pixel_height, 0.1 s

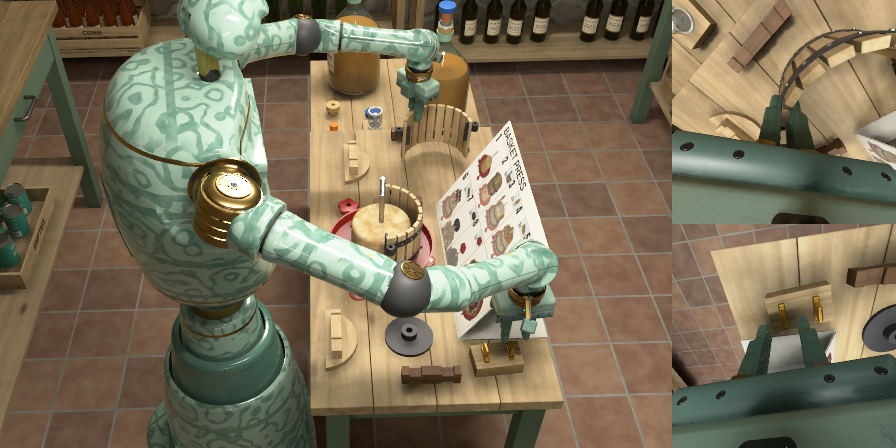R 339 1256 966, 0 100 1, -99 0 -13, 32. L 191 1235 1665, 0 100 2, 62 1 -79, 8. Base. Camera 1366, -1 70 71, 100 1 0

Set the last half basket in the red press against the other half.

R514333110500500500500 L406115157499488500492
